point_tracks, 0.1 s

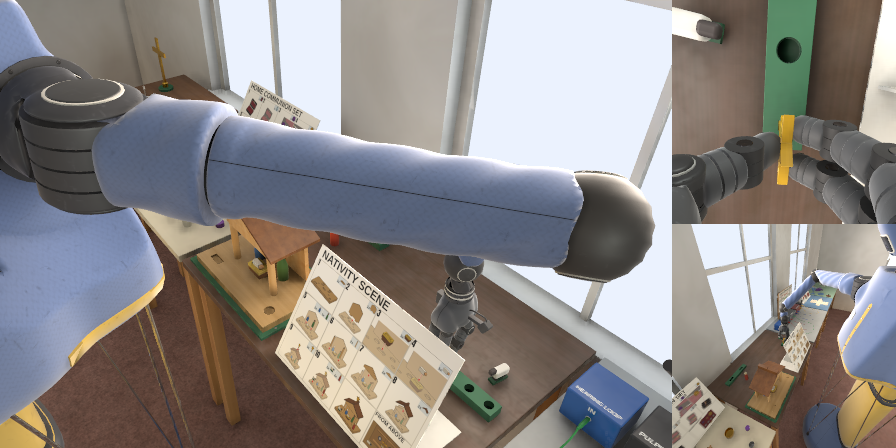R 251 285 1233, 1 80 60, -78 38 -49, 3, tips 0 -12 176, 15 13 178, -15 13 178. Base. Camera 1048, -1 -80 -60
0: (453.9, 313.2, 1.160)
1: (451.0, 348.3, 1.238)
2: (444.0, 353.3, 1.227)
3: (0.000, -0.012, 0.176)
4: (0.015, 0.013, 0.178)
5: (-0.015, 0.013, 0.178)
base: (0.000, 0.000, 0.000)

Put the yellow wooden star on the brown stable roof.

0: (454.4, 310.2, 1.155)
1: (451.0, 345.9, 1.233)
2: (444.9, 350.3, 1.223)
3: (0.000, 0.001, 0.170)
4: (0.015, 0.003, 0.174)
5: (-0.015, 0.002, 0.174)
